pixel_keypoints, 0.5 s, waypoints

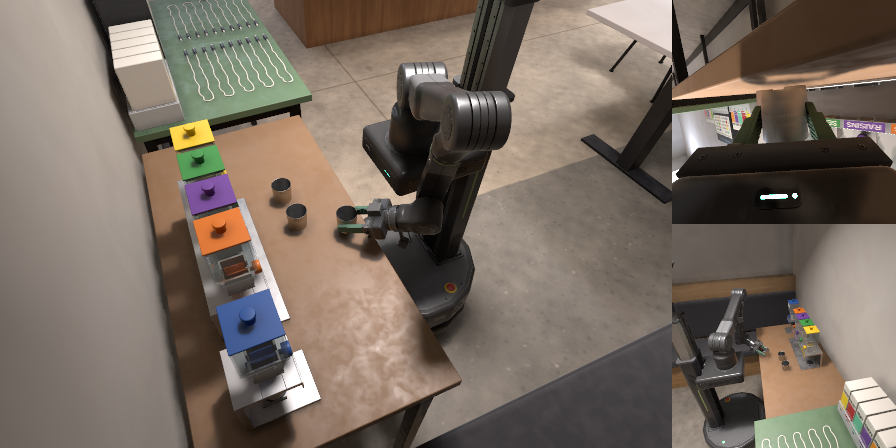R 28 -12 1159, -89 2 45, -30 72 -63, 55. Base. Camera 912, -1 -65 -76

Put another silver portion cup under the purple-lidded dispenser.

R524494459483489450479516453 B500500500
